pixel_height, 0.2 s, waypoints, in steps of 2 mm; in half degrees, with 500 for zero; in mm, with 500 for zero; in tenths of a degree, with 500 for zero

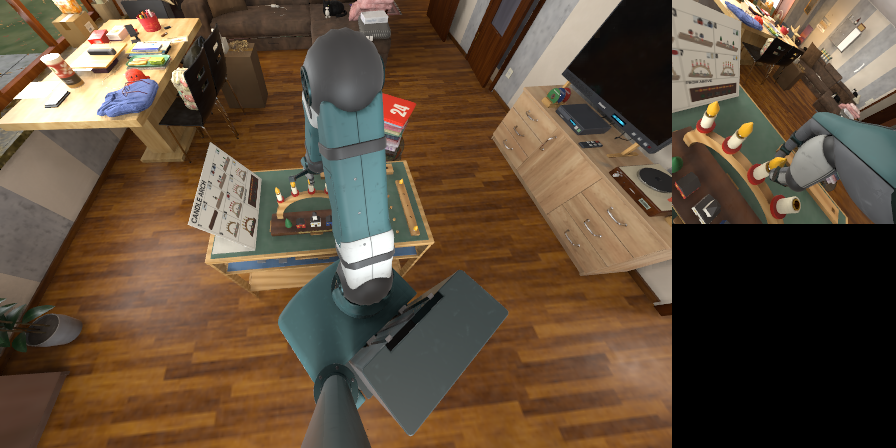R -99 663 574, 0 100 0, -31 0 95, 4, tips 13 33 124, 18 58 125, 7 44 70. Base. Camera 1709, 0 87 50, 100 0 0

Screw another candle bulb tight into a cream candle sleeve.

R309179523502500500496t506515495i500486495m500500499 B500500500
